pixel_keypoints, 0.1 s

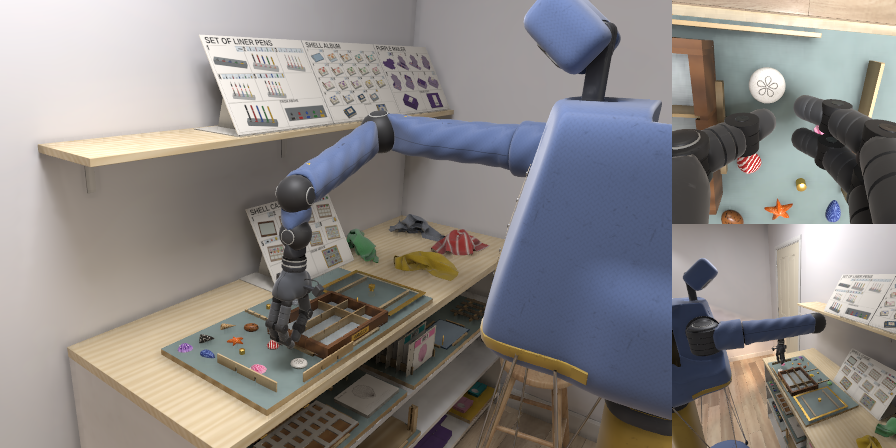R -112 277 1337, -7 97 25, -60 16 -78, 14, tips 0 -19 177, 15 17 178, -15 18 178. Base. Camera 772, 3 -95 -30

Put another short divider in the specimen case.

R443612459443680458436685461t500500500i500500500m500501500 B500500500
